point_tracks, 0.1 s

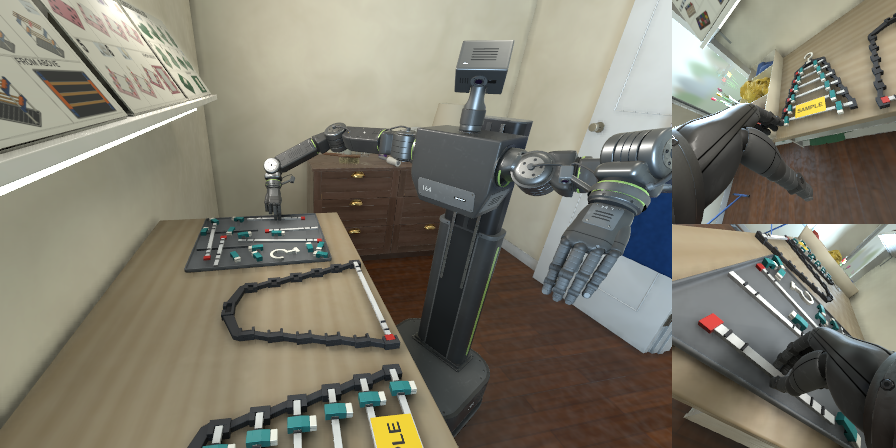R -237 -28 1235, -4 91 42, 14 42 -90, 9, tips 13 27 105, 20 48 106, 6 48 106, -8 33 55, -18 33 50. L 341 80 456, -3 90 42, 78 -24 58, 81, tips 13 10 103, 18 -89 104, 3 -90 105, -11 -90 102, -24 -88 86. Base. Camera 523, 4 -91 -42
0: (275.3, 187.7, 1.185)
1: (276.7, 214.6, 1.248)
2: (276.5, 217.5, 1.222)
3: (0.013, 0.027, 0.105)
4: (0.020, 0.048, 0.106)
5: (0.006, 0.048, 0.106)
6: (-0.008, 0.033, 0.055)
7: (-0.018, 0.033, 0.050)
10: (594.4, 201.8, 0.406)
11: (573.5, 265.7, 0.486)
12: (550.3, 289.0, 0.427)
13: (0.013, 0.010, 0.103)
14: (0.018, -0.089, 0.104)
15: (0.003, -0.090, 0.105)
16: (-0.011, -0.090, 0.102)
17: (-0.024, -0.088, 0.086)
base: (0.000, 0.000, 0.000)

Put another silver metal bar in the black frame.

0: (275.2, 187.5, 1.185)
1: (276.6, 214.9, 1.244)
2: (276.4, 216.8, 1.226)
3: (0.013, 0.031, 0.104)
4: (0.020, 0.046, 0.106)
5: (0.005, 0.047, 0.105)
6: (-0.008, 0.033, 0.054)
7: (-0.018, 0.033, 0.049)
10: (594.2, 201.5, 0.406)
11: (573.3, 265.5, 0.486)
12: (550.0, 288.7, 0.428)
